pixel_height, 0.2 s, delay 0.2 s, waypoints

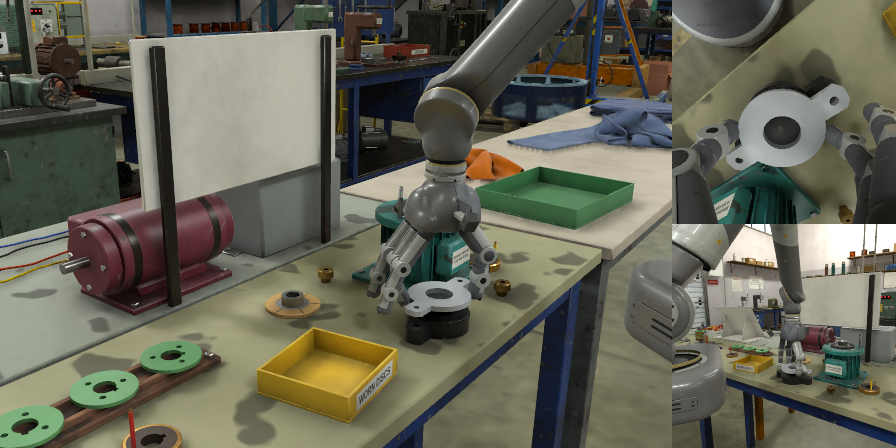R 161 434 1006, -1 100 0, -98 -1 -22, 94, tips 0 -62 176, 30 95 177, 0 56 178, -30 94 176. Camera 495, 0 31 95, 100 -1 0

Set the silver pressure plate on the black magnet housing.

R438284068500500500508t500497500i500504498m500504500r500504498
